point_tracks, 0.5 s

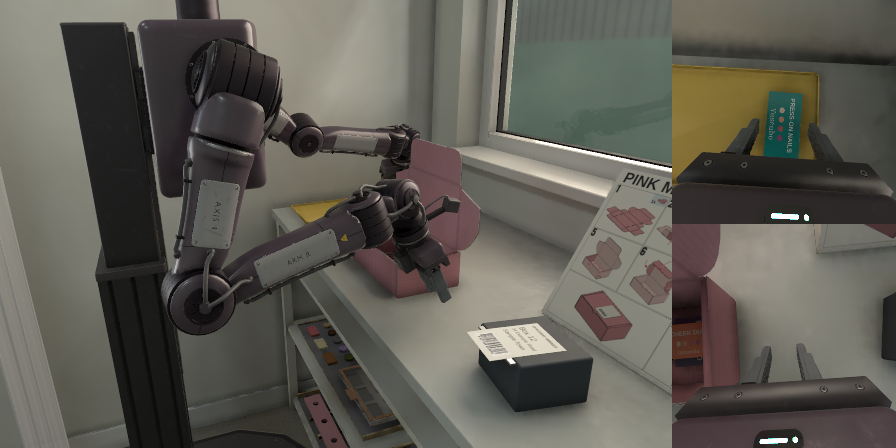R 191 124 936, 43 80 42, 34 29 -89, 35. L 187 -104 1623, -10 73 68, 95 -12 28, 70. Base. Camera 477, -3 -95 -32
0: (413.6, 238.7, 0.885)
1: (429.3, 283.0, 0.961)
2: (444.7, 295.1, 0.911)
10: (399.5, 161.0, 1.542)
11: (405.1, 189.6, 1.636)
12: (379.7, 192.4, 1.611)
base: (0.000, 0.000, 0.000)

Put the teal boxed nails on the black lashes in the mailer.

0: (413.5, 238.8, 0.885)
1: (429.2, 283.1, 0.960)
2: (444.6, 295.2, 0.911)
10: (399.7, 167.9, 1.550)
11: (405.3, 196.0, 1.643)
12: (380.0, 198.9, 1.619)
